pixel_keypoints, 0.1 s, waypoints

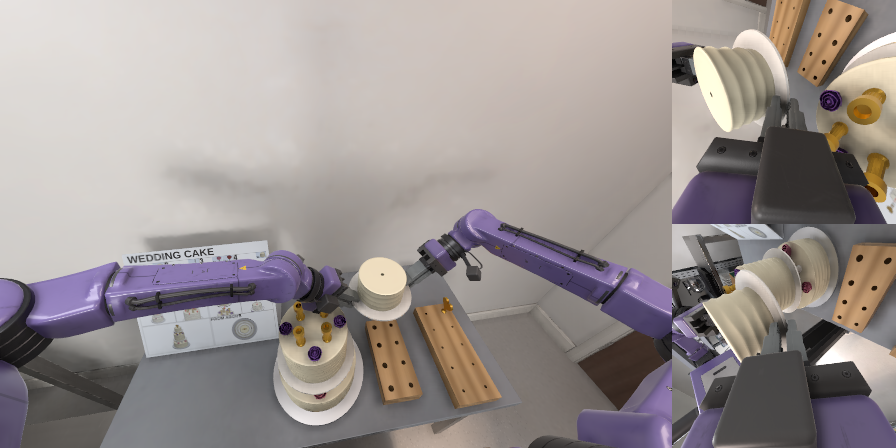R 182 148 579, -72 66 22, 62 46 64, 12. L 36 180 540, 66 41 63, -68 69 27, 12. Base. Camera 829, 0 -77 -63

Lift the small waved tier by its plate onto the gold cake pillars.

R585543454544587459548591452 L446602438485623445492613448 B500500500
